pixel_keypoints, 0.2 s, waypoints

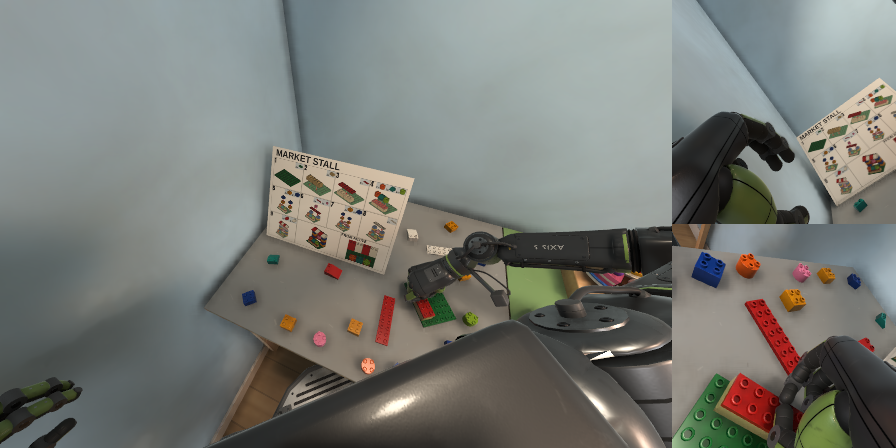R 223 206 617, -1 64 77, -98 15 -15, 0, tips 18 37 104, 20 52 105, 7 44 63, -10 42 57, -22 42 52. L -344 236 279, 33 -13 93, -29 93 23, 42, tips 15 -18 124, 24 -76 126, 6 -75 125, -10 -40 66, -21 -39 59. Base. Head -19 51. Camera 637, 0 -63 -77

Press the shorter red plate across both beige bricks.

R596576483586606487576609485t499489502i498515502m500500506r500499506l501498503 L081917501t500500500i500499500m500500500r500500500l500500499 B500500500
